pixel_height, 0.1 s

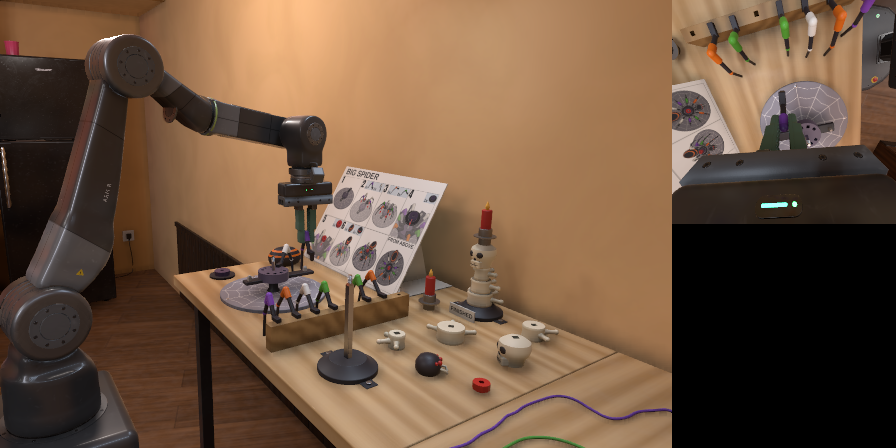R -61 270 1077, 2 100 -3, -91 1 -42, 12. Base. Camera 427, 0 22 98, 100 -2 0

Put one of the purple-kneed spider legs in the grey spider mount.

R289226166502509501488 B500500500
